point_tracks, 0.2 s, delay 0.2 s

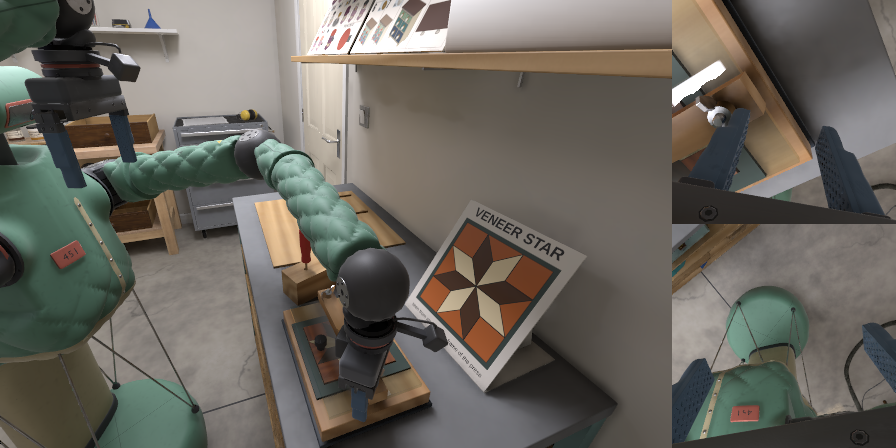R -345 -87 483, 0 89 45, -2 45 -89, 110. L 46 259 493, 0 89 46, -39 42 -82, 50. Camera 553, 0 -89 -45
0: (74.3, 76.1, 0.429)
1: (128.9, 153.1, 0.541)
2: (70.8, 179.2, 0.425)
10: (368.7, 335.5, 0.438)
11: (357.6, 414.1, 0.465)
12: (372.0, 374.8, 0.522)

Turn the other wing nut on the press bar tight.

0: (73.9, 75.9, 0.429)
1: (128.7, 152.9, 0.541)
2: (70.4, 179.0, 0.425)
10: (356.6, 320.1, 0.449)
11: (346.1, 397.9, 0.475)
12: (361.3, 361.2, 0.532)
